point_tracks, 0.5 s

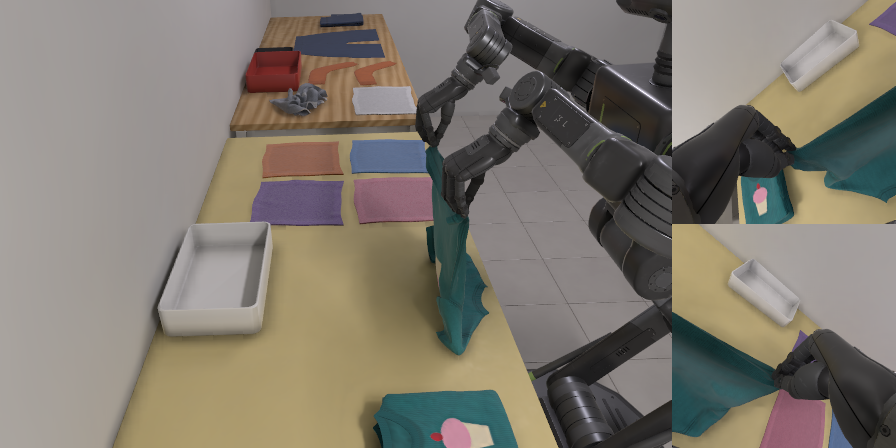R 219 -187 1241, 3 85 53, -100 4 -1, 0, tips 14 43 125, 22 49 125, 5 52 126, -13 47 122, -27 48 109. L 225 -35 996, 4 85 52, 100 -4 -1, 0, tips 14 -42 125, 23 -54 127, 3 -48 125, -13 -47 122, -27 -49 109. Base. Camera 823, -3 -85 -53
0: (436.5, 86.9, 1.177)
1: (437.4, 139.2, 1.241)
2: (428.5, 139.5, 1.241)
3: (0.014, 0.043, 0.125)
4: (0.022, 0.049, 0.125)
5: (0.005, 0.052, 0.126)
6: (-0.013, 0.047, 0.122)
7: (-0.027, 0.048, 0.109)
10: (466.3, 141.5, 0.933)
11: (466.0, 203.3, 0.996)
12: (454.8, 203.8, 0.996)
13: (0.014, -0.042, 0.125)
14: (0.023, -0.054, 0.127)
15: (0.003, -0.048, 0.125)
16: (-0.013, -0.047, 0.122)
17: (-0.027, -0.049, 0.109)
base: (0.000, 0.000, 0.000)

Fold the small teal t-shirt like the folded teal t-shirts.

0: (429.4, 88.5, 1.195)
1: (430.3, 139.9, 1.260)
2: (421.5, 140.2, 1.260)
3: (0.020, 0.082, 0.103)
4: (0.018, 0.028, 0.114)
5: (0.004, 0.039, 0.120)
7: (-0.028, 0.049, 0.109)
10: (456.9, 143.0, 0.952)
11: (456.9, 203.5, 1.015)
12: (446.0, 203.9, 1.015)
13: (0.021, -0.079, 0.103)
14: (0.018, -0.028, 0.114)
15: (0.005, -0.039, 0.120)
17: (-0.027, -0.050, 0.109)
